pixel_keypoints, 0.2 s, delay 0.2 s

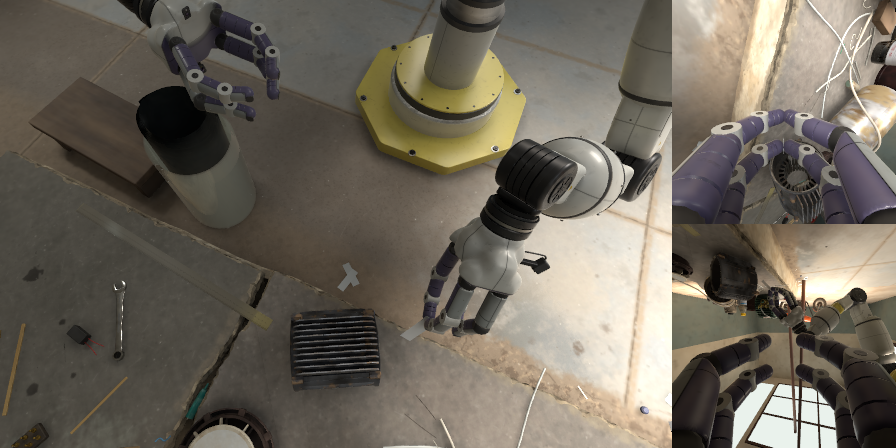R -146 -247 698, 75 65 -10, 64 -70 32, 39, tips 29 -33 235, 29 33 235, -29 33 235, -29 -33 234. L 221 194 761, -25 80 55, -7 55 -83, 0, tips 30 10 236, 29 -10 236, -29 -12 236, -29 11 236. Camera 1072, 1 -41 -91

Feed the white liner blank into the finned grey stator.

R374241500t500500500i500500500m500500500r500500500 L656605461616661480613643482t500487494i500519492m500519492r500480492
